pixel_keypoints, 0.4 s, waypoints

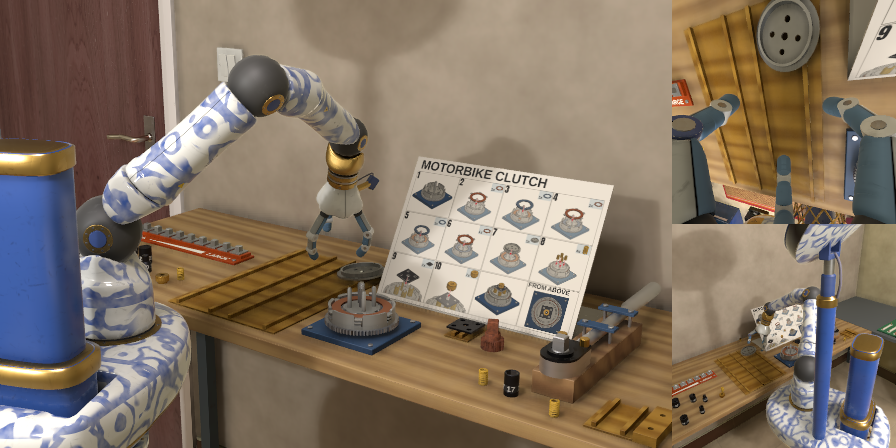R -4 39 1949, -10 81 58, 23 59 -78, 96, tips 0 -61 147, 47 27 147, -46 26 147. Base. Camera 693, 0 -96 -28

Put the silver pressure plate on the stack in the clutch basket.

R501442548497505538507539533t500504499i502501500m497502500
